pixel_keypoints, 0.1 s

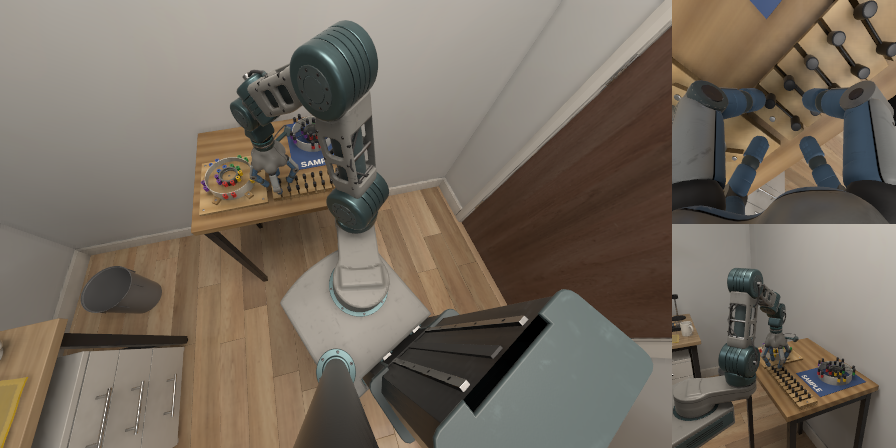R -196 -146 756, 0 46 89, 23 86 -45, 59, tips 0 -39 158, 39 0 158, 0 39 158, -39 0 158. Base. Camera 651, 0 -46 -89

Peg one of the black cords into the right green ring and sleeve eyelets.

R433397508441424503443447510t500499500i500500500m500500500r500500500 B500500500
